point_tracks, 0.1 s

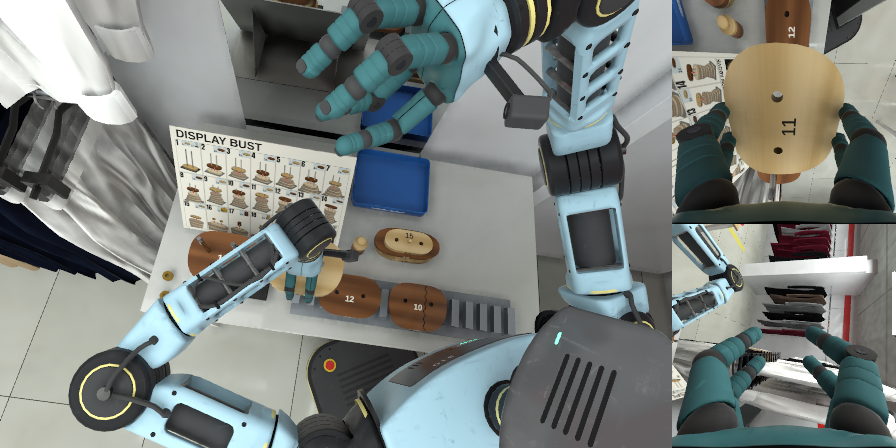R 0 -90 288, -88 48 1, -14 -23 -96, 44, tips 19 -30 131, 19 30 131, -19 30 131, -19 -30 131. L -62 81 748, -9 33 94, -13 93 -34, 111, tips 19 64 131, 19 -63 131, -19 -63 131, -19 64 131. Base. Camera 1006, 9 -33 -94
0: (473.0, 28.0, 0.287)
1: (339.8, 124.9, 0.319)
2: (327.7, 79.4, 0.257)
3: (0.019, -0.030, 0.131)
4: (0.019, 0.030, 0.131)
5: (-0.019, 0.030, 0.131)
6: (-0.019, -0.030, 0.131)
10: (304.2, 247.3, 0.635)
11: (298.1, 296.7, 0.726)
12: (308.7, 232.6, 0.770)
13: (0.019, 0.064, 0.131)
14: (0.019, -0.063, 0.131)
15: (-0.019, -0.063, 0.131)
16: (-0.019, 0.064, 0.131)
base: (0.000, 0.000, 0.000)

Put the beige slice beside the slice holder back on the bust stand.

0: (473.0, 28.0, 0.287)
1: (339.8, 125.2, 0.319)
2: (327.6, 79.2, 0.257)
10: (274.0, 233.4, 0.600)
11: (271.9, 283.4, 0.692)
12: (283.2, 224.3, 0.732)
13: (0.019, 0.041, 0.135)
14: (0.019, -0.021, 0.134)
15: (-0.019, -0.021, 0.134)
16: (-0.019, 0.022, 0.133)
